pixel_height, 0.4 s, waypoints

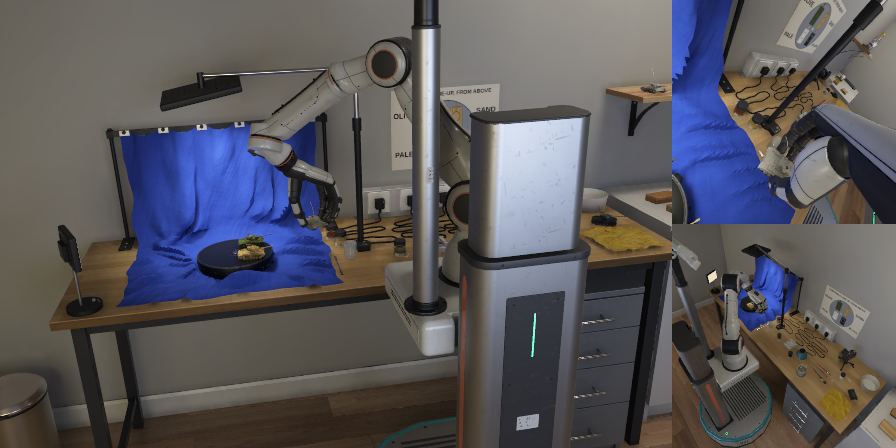R -94 607 1704, 2 100 -1, 82 -1 58, 40, tips 21 37 176, 30 98 178, 6 98 178, -17 95 172, -39 96 155. Base. Camera 757, -2 35 94, 100 4 0

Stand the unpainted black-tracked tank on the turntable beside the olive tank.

R283215153501464502485t500511498i500493499m500497499r500498501l500500500 B500500500
